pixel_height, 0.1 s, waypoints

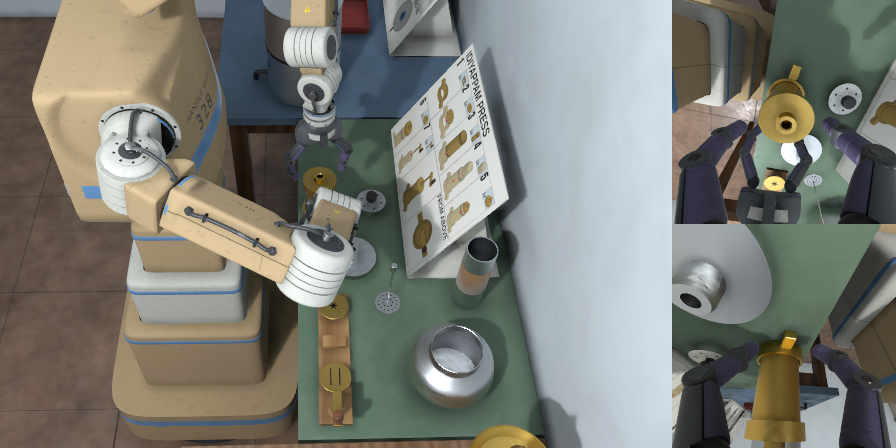R 2 1179 863, -4 86 51, -99 2 -11, 58, tips 0 -35 146, 0 39 147. L -4 1081 936, 0 100 -3, 96 1 28, 81, tips 0 50 146, 0 -48 147. Base. Camera 1219, 2 80 59, 100 -3 0

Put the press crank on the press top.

R324242069493479488522t500487500i500509500 L318157118464520495499t500500501i500499500 B500500500
